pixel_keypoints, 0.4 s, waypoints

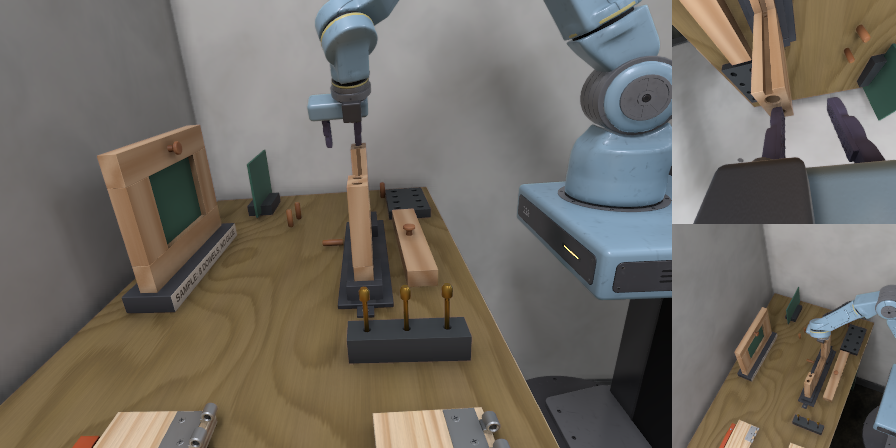R 36 -163 746, 11 70 70, -99 6 9, 43. Base. Camera 328, -9 -92 -37

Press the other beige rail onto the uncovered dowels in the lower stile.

R514299511535384510502388510 B500500500
